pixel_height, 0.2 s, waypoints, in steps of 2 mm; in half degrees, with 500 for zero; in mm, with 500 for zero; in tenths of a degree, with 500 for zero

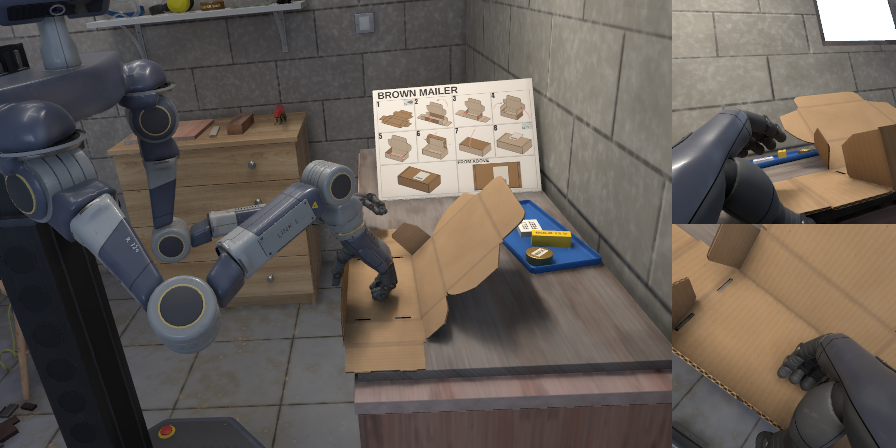R -5 525 888, -35 92 16, 94 33 10, 59, tips 15 6 124, 21 79 125, 4 80 123, -11 79 120, -28 82 109. L 20 521 1127, 59 43 -68, -59 81 -1, 85, tips 15 4 124, 21 -97 125, 4 -96 125, -13 -97 122, -27 -97 106. Base. Camera 1390, -4 41 91, 100 9 0

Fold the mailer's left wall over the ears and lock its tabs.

R355291424500501505503t500502501i500506500m500505502r499502502l500500500 L366222439481492509511t498512497i500492499m500490500r500490500l499493496 B500500500
